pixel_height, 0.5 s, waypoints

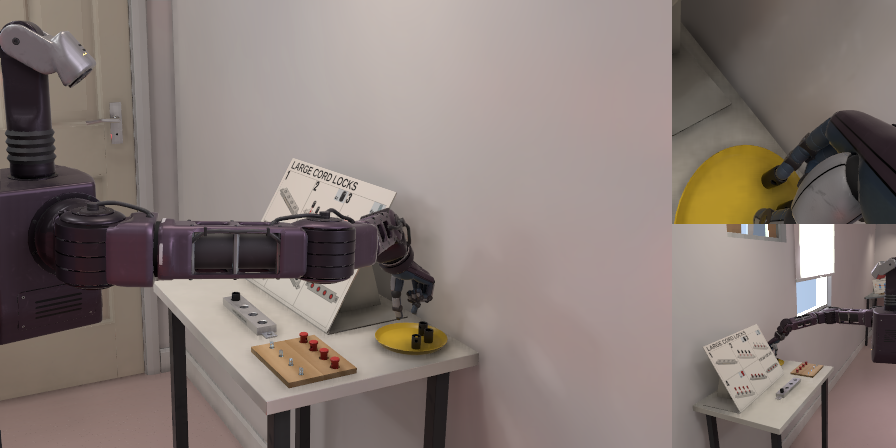R 145 525 1366, -1 100 -1, 74 1 68, 16, tips 13 19 105, 13 59 105, 5 36 62, -8 34 55, -18 33 50. Base. Camera 583, 1 25 97, 100 -2 0

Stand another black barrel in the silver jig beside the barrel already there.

R423314044500506498501t500500500i500500500m500500499r500500499l500500500 B500500500
